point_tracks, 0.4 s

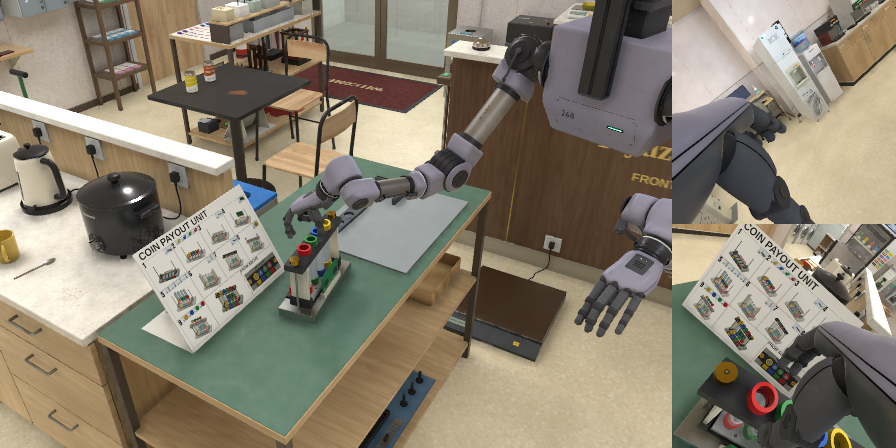R -82 30 1596, 1 86 52, -93 -19 33, 67, tips 14 6 124, 24 87 125, 5 88 126, -11 40 66, -27 37 59. L 486 171 1107, -26 90 35, 73 -6 68, 96, tips 15 12 123, 26 -105 124, 5 -106 125, -16 -106 122, -40 -102 103. Base. Camera 1116, -3 -84 -53
0: (302.6, 194.6, 1.534)
1: (319.3, 237.4, 1.582)
2: (289.7, 231.1, 1.610)
3: (0.014, 0.006, 0.124)
4: (0.024, 0.087, 0.125)
5: (0.005, 0.088, 0.126)
6: (-0.011, 0.040, 0.066)
7: (-0.027, 0.037, 0.059)
10: (626.3, 258.7, 1.065)
11: (611.2, 310.8, 1.147)
12: (584.3, 321.1, 1.067)
13: (0.015, 0.012, 0.123)
14: (0.026, -0.105, 0.124)
15: (0.005, -0.106, 0.125)
16: (-0.016, -0.106, 0.122)
17: (-0.040, -0.102, 0.103)
base: (0.000, 0.000, 0.000)

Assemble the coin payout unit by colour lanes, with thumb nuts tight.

0: (321.3, 175.9, 1.521)
1: (337.7, 219.5, 1.569)
2: (307.6, 213.7, 1.598)
3: (0.015, 0.006, 0.124)
5: (0.005, 0.087, 0.126)
10: (626.4, 258.7, 1.065)
11: (611.3, 310.8, 1.147)
12: (584.4, 321.1, 1.068)
